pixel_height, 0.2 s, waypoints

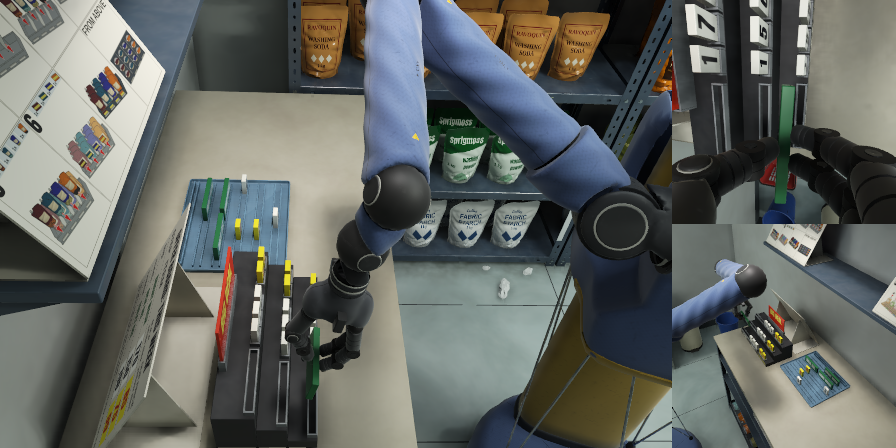R 7 844 545, -22 97 -6, 97 23 0, 7, tips 0 -15 176, 15 14 178, -15 14 178. Base. Camera 1037, 3 70 71, 100 -5 0

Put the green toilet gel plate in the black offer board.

R316372145499500500493t500510496i500493497m500491497 B500500500
